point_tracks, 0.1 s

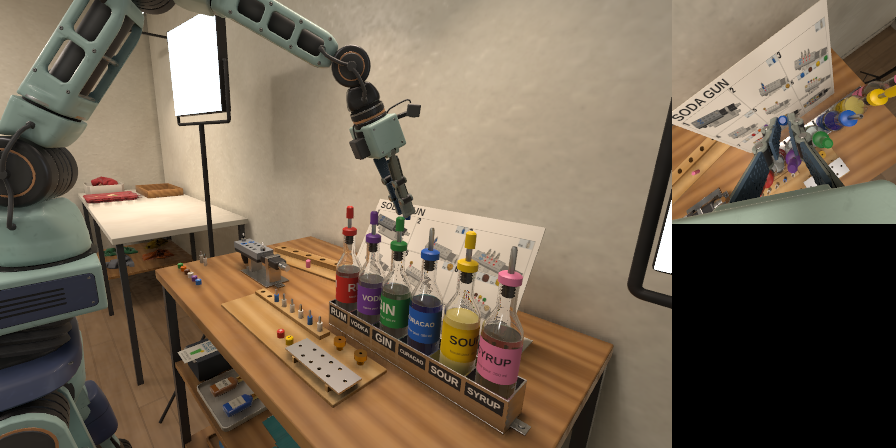R 138 -39 682, 40 84 37, 33 24 -91, 14. Base. Camera 422, 1 -97 -24
0: (381.5, 150.6, 0.638)
1: (397.8, 202.7, 0.698)
2: (406.5, 205.9, 0.667)
base: (0.000, 0.000, 0.000)

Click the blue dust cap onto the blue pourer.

0: (391.8, 145.1, 0.589)
1: (411.6, 202.7, 0.639)
2: (416.9, 204.6, 0.620)
